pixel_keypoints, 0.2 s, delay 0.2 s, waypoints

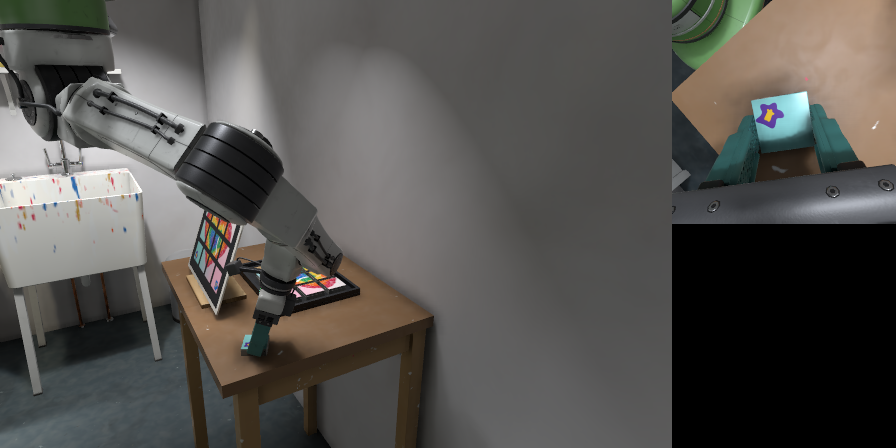R -157 233 879, -32 90 29, -2 -32 95, 50. Base. Camera 525, 1 -95 -32

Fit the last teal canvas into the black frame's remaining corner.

R438591498419680504424655492 B500500500
